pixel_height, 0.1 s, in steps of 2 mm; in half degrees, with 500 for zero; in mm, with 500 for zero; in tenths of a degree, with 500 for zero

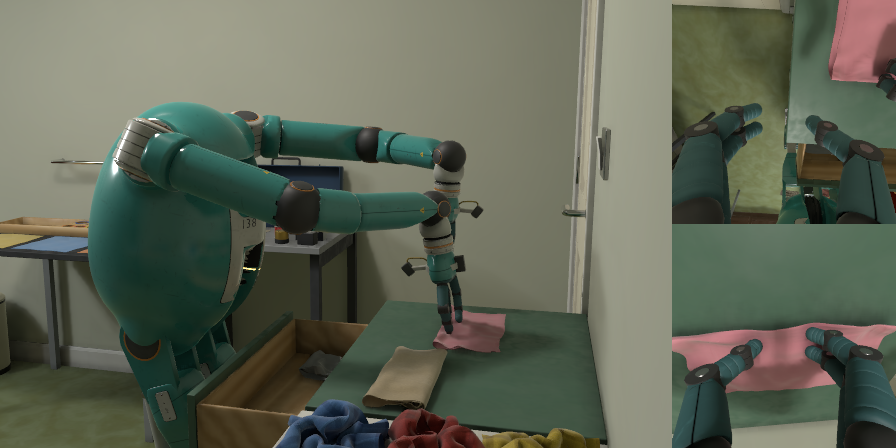R 231 459 1460, 17 99 -1, 28 -4 96, 47, tips 0 -33 145, 12 32 147, -12 32 147. L 239 375 1659, -5 100 4, -28 3 -96, 48, tips 0 33 145, 12 -32 147, -12 -32 146. Base. Camera 1299, 0 17 98, 100 1 0

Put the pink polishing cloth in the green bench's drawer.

R447320419500500500501t500500500i500500500m500500500 L441258462500500500501t500500500i500500500m500500500 B500500500
